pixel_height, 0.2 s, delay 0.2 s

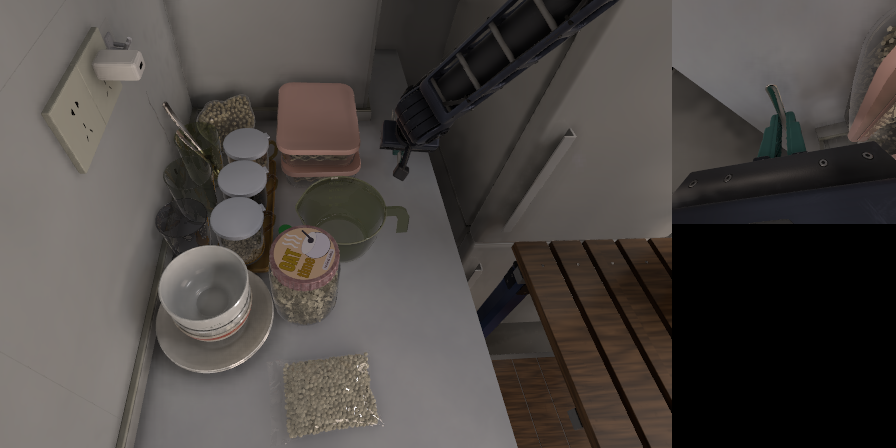R 181 606 672, 2 85 53, -100 0 4, 8. Camera 657, 5 80 60, 100 -6 0

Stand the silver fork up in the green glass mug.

R401141075500500500492
